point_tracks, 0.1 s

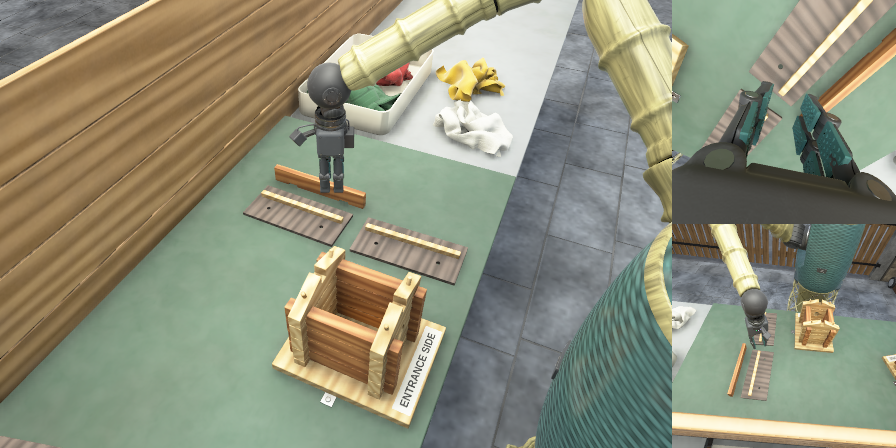R -9 -103 1148, 2 72 70, 4 -70 71, 37. Base. Camera 880, -1 -71 -70
0: (329.9, 132.9, 1.065)
1: (330.7, 185.6, 1.128)
2: (331.7, 169.7, 1.169)
base: (0.000, 0.000, 0.000)

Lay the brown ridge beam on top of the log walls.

0: (323.6, 127.7, 1.111)
1: (322.6, 178.4, 1.175)
2: (327.8, 163.4, 1.215)
